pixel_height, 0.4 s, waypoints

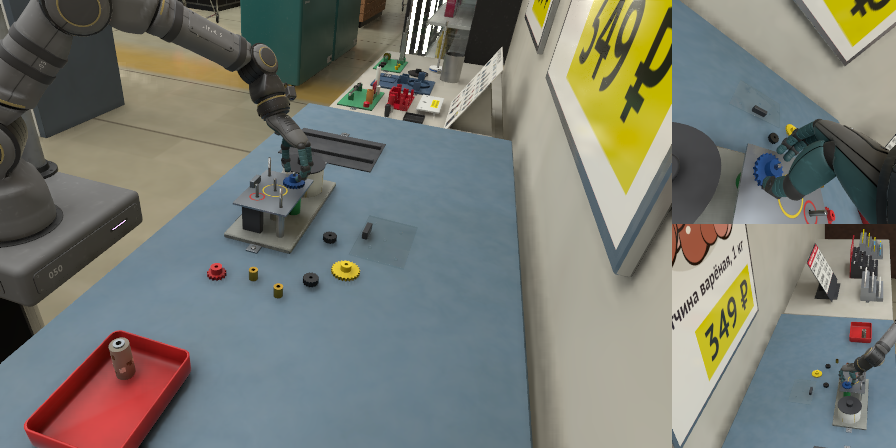R -47 421 831, 2 100 -1, 69 -2 -73, 33, tips 13 17 104, 18 62 105, 3 62 105. Base. Camera 528, 5 55 84, 100 -9 0

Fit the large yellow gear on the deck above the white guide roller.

R309174126500500500498i500499500m500499500 B500500500
